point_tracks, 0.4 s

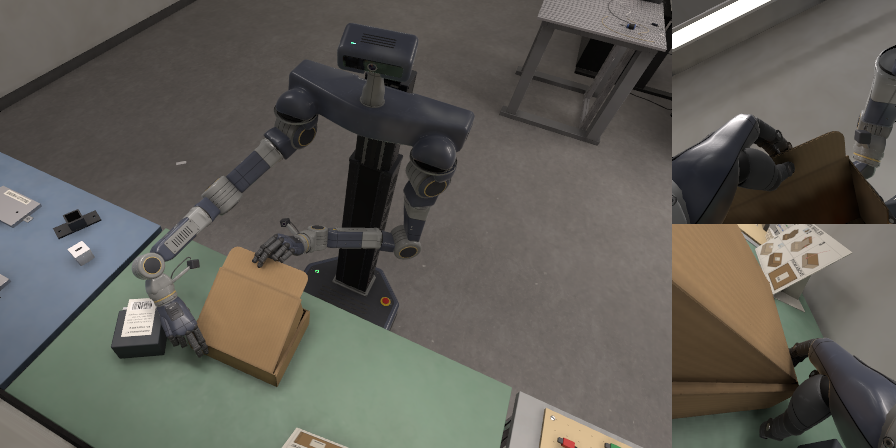R -386 313 1169, 5 75 66, 62 50 -61, 86, tips 15 -4 124, 24 98 126, 7 97 125, -10 40 66, -22 39 59. L -209 105 1174, -67 63 -39, 0 52 85, 0, tips 15 -42 124, 25 -54 125, 5 -53 125, -10 -43 57, -22 -40 52. Base. Camera 1174, 7 -64 -76
0: (180.4, 311.0, 1.089)
1: (185.2, 325.3, 1.201)
2: (201.5, 351.2, 1.137)
3: (0.015, -0.004, 0.124)
4: (0.024, 0.098, 0.126)
5: (0.007, 0.097, 0.125)
6: (-0.010, 0.040, 0.066)
7: (-0.022, 0.039, 0.059)
10: (290.0, 233.5, 1.221)
11: (259.2, 263.1, 1.183)
12: (258.1, 259.9, 1.166)
13: (0.015, -0.042, 0.124)
14: (0.025, -0.054, 0.125)
15: (0.005, -0.053, 0.125)
16: (-0.010, -0.043, 0.057)
17: (-0.022, -0.040, 0.052)
base: (0.000, 0.000, 0.000)

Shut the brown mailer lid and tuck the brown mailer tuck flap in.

0: (182.0, 311.0, 1.093)
1: (186.2, 325.5, 1.204)
2: (202.9, 350.1, 1.144)
3: (0.015, -0.004, 0.125)
4: (0.028, 0.091, 0.126)
5: (0.006, 0.097, 0.125)
10: (289.2, 242.5, 1.244)
11: (257.8, 268.9, 1.190)
12: (257.3, 264.8, 1.175)
13: (0.018, -0.068, 0.112)
14: (0.020, -0.039, 0.118)
15: (0.005, -0.041, 0.118)
16: (-0.010, -0.043, 0.056)
17: (-0.021, -0.041, 0.051)
